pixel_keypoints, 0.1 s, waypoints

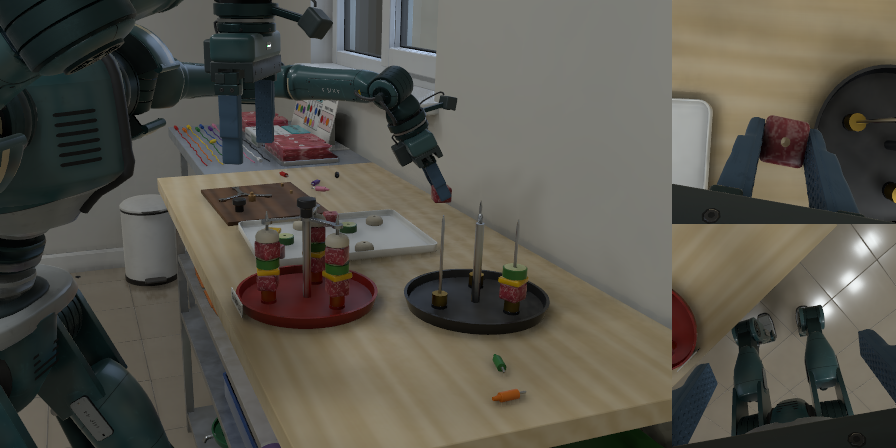R -97 -93 851, -1 95 30, -19 29 -94, 110. L 189 -61 1359, 46 83 33, 13 30 -94, 30. Base. Camera 499, 0 -95 -30

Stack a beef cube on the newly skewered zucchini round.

R410215500 L594352428628449433619439431 B500500500
